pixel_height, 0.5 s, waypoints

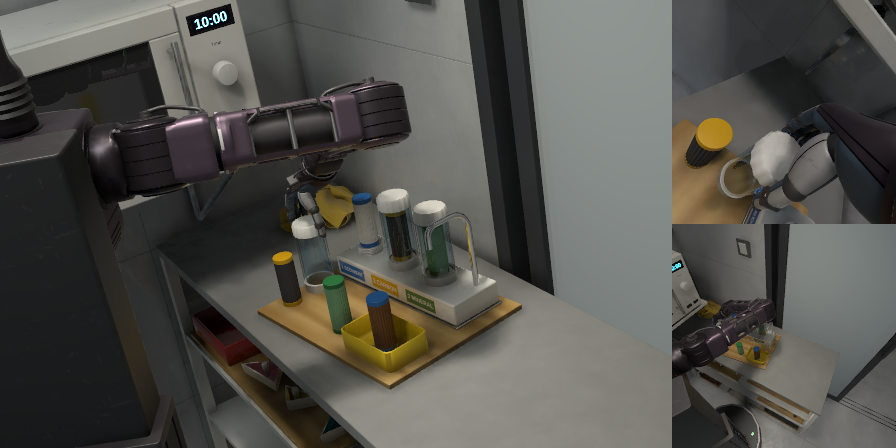R -184 711 1594, 0 100 0, -60 0 80, 70, tips 12 -2 105, 18 80 105, 4 81 105, -11 81 102, -23 82 89. Base. Camera 845, -8 41 91, 98 18 0

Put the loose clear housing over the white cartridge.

R307225134500500500467t500514500i500487500m500489500r500486500l500486503 B500500500
